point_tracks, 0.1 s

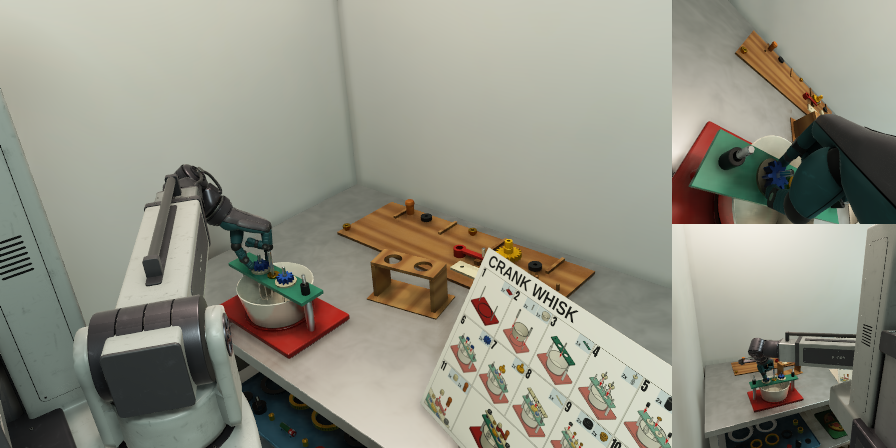R -162 78 1424, 20 94 30, 90 -29 32, 7, tips 15 28 122, 16 67 123, 7 33 70, -8 29 64, -17 31 56. Base. Camera 1701, -11 -88 -47
0: (245.6, 206.7, 1.389)
1: (252.8, 261.8, 1.420)
2: (264.8, 257.9, 1.429)
3: (0.015, 0.028, 0.122)
4: (0.016, 0.067, 0.123)
5: (0.007, 0.033, 0.070)
6: (-0.008, 0.029, 0.064)
7: (-0.017, 0.031, 0.056)
base: (0.000, 0.000, 0.000)

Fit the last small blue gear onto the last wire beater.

0: (245.6, 206.9, 1.389)
1: (254.5, 261.5, 1.421)
2: (263.3, 258.6, 1.428)
3: (0.016, 0.032, 0.121)
4: (0.016, 0.063, 0.122)
6: (-0.008, 0.028, 0.064)
7: (-0.017, 0.031, 0.057)
